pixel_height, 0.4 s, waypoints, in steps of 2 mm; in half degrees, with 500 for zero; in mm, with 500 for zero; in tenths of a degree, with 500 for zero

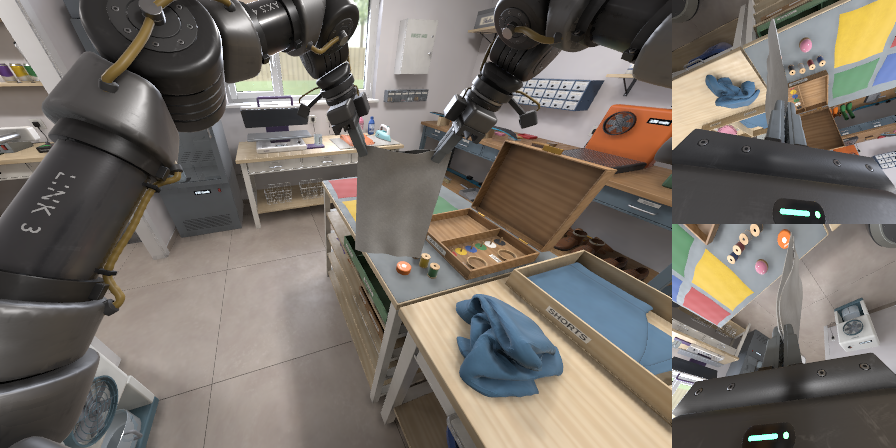R 227 159 497, -31 90 30, -22 24 -94, 3. L 63 158 537, 42 90 13, 23 -24 94, 3. Base. Camera 1450, 0 57 82, 100 0 0

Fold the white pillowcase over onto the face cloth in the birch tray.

R438154646500501500497 L362149646500500500498 B500500373
